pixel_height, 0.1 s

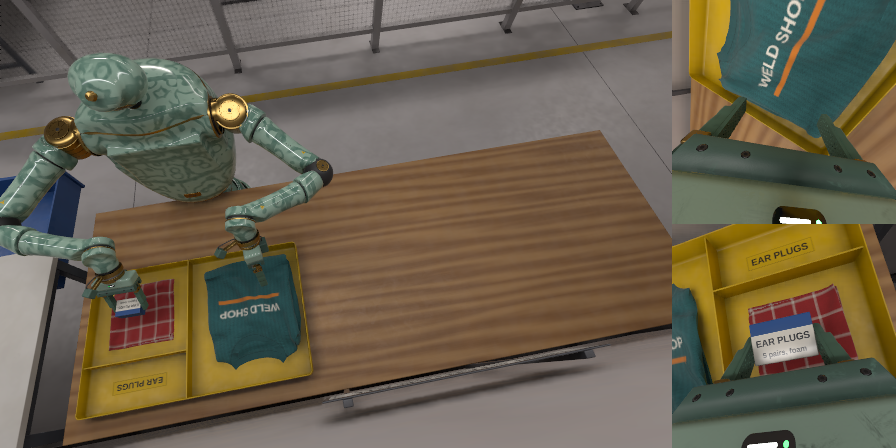R -662 1025 201, 10 82 -57, -99 1 -16, 74. L -261 990 310, 8 93 -37, -34 37 87, 100. Base. Camera 1137, -2 91 42, 100 3 0

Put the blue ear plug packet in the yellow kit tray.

R130306112500500500499 L259268148500500500500 B503503516
